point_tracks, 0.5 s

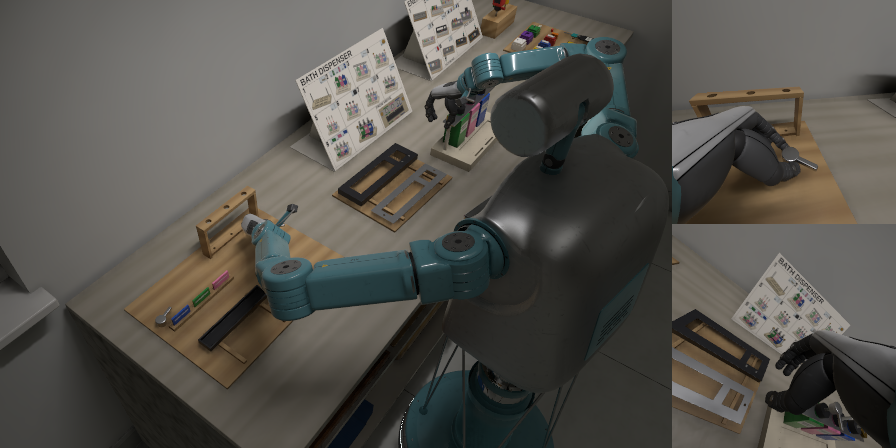R 288 -287 1559, -1 70 72, -65 -55 53, 35, tips 15 22 124, 24 72 125, 7 72 125. L -178 12 1498, 29 13 95, 89 32 -32, 9, tips 15 -29 124, 15 -62 125, 7 -45 63. Base. Camera 1139, 1 -70 -72
0: (445.2, 81.4, 1.473)
1: (446.4, 124.0, 1.545)
2: (431.5, 115.0, 1.574)
3: (0.015, 0.022, 0.124)
4: (0.024, 0.072, 0.125)
5: (0.007, 0.072, 0.125)
10: (248.2, 221.6, 1.384)
11: (272.6, 229.2, 1.494)
12: (263.2, 225.6, 1.503)
13: (0.015, -0.029, 0.124)
14: (0.015, -0.062, 0.125)
15: (0.007, -0.045, 0.063)
base: (0.000, 0.000, 0.000)

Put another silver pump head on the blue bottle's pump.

0: (445.2, 81.4, 1.474)
1: (446.5, 124.0, 1.545)
2: (431.5, 115.0, 1.574)
4: (0.025, 0.072, 0.125)
10: (245.2, 225.9, 1.394)
11: (273.0, 236.0, 1.496)
12: (267.6, 232.4, 1.505)
13: (0.015, -0.036, 0.123)
14: (0.016, -0.054, 0.123)
